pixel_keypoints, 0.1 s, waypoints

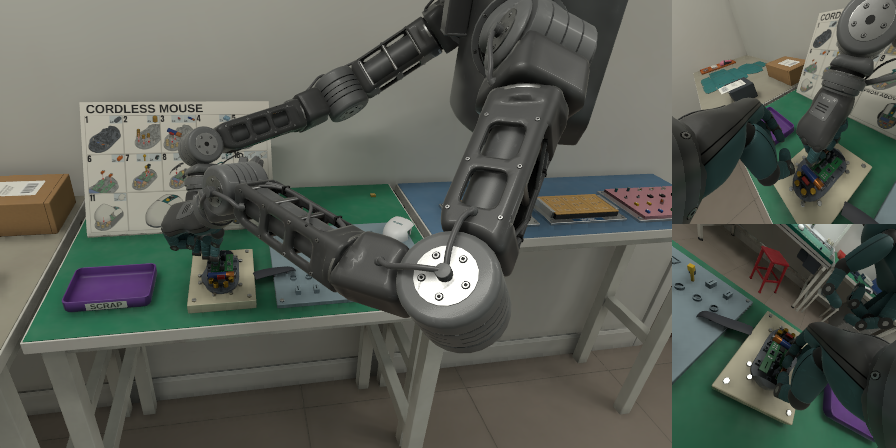R -246 69 975, -6 82 57, 16 57 -80, 2, tips 18 34 107, 19 57 108, 6 44 66, -10 42 59. L -244 35 862, -1 60 80, 98 17 -11, 5, tips 18 -32 106, 18 -61 108, 6 -44 74, -10 -40 66. Base. Camera 587, 5 -86 -50

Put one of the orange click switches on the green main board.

R373474504379546498378553503t500503499i500497499m500500500r500499501 L348464500372530500356526501t499500500i500500500m500500500r500500500 B500500500
